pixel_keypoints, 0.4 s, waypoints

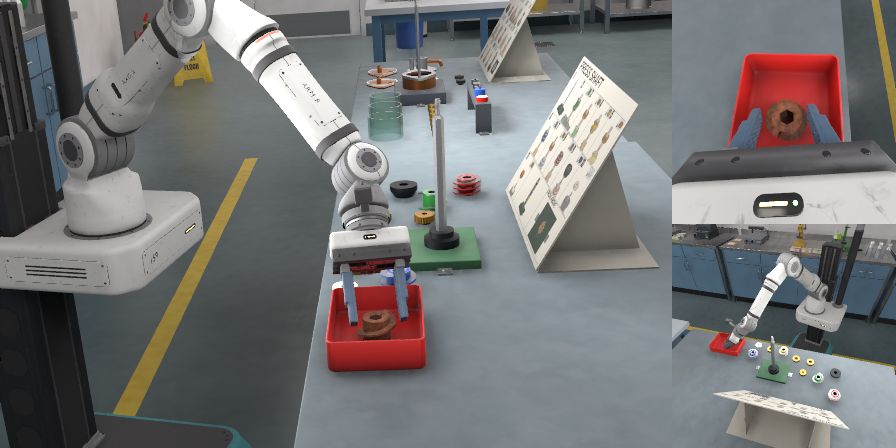R 58 124 1324, 10 90 -42, -99 9 -6, 58. Camera 1383, -7 -94 -33

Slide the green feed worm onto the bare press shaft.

R532444517569553518514560518
